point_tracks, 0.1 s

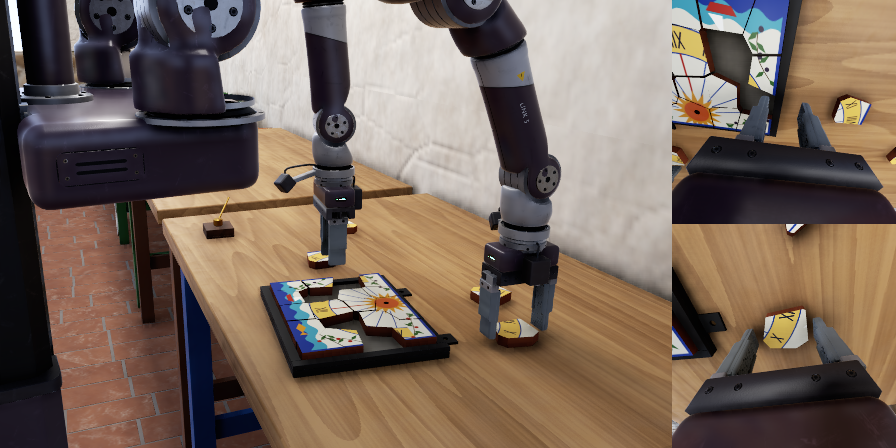R 260 146 930, -1 96 29, 94 -9 32, 78. L -5 50 1095, -1 96 29, -25 -28 92, 42. Base. Camera 431, 1 -96 -29
0: (521.2, 244.9, 0.895)
1: (484.2, 327.2, 0.914)
2: (541.1, 318.0, 0.946)
10: (332.6, 183.9, 1.060)
11: (327.8, 246.1, 1.124)
12: (336.7, 257.8, 1.067)
base: (0.000, 0.000, 0.000)

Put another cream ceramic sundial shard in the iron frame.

0: (521.2, 244.2, 0.894)
1: (484.2, 326.6, 0.914)
2: (541.1, 317.4, 0.945)
10: (331.5, 184.1, 1.066)
11: (324.6, 243.2, 1.144)
12: (337.9, 260.7, 1.058)
